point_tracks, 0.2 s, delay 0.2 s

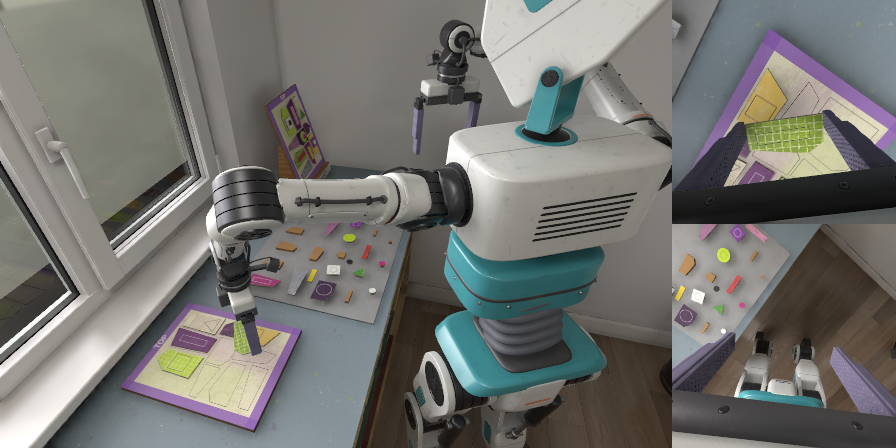R 275 -203 1008, 3 81 59, 98 -15 14, 128. L -207 260 938, 4 80 59, 40 53 -75, 102. Base. Camera 1590, -4 -81 -59
0: (447.3, 98.4, 0.938)
1: (413.9, 147.9, 0.997)
2: (467.5, 141.2, 1.019)
10: (239.7, 296.1, 0.867)
11: (255.4, 350.1, 0.893)
12: (243.3, 312.9, 0.984)
base: (0.000, 0.000, 0.000)

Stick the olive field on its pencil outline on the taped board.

0: (447.2, 98.4, 0.938)
1: (413.9, 147.9, 0.997)
2: (467.5, 141.2, 1.019)
10: (225.3, 324.6, 0.828)
11: (229.7, 382.1, 0.851)
12: (241.9, 337.6, 0.946)
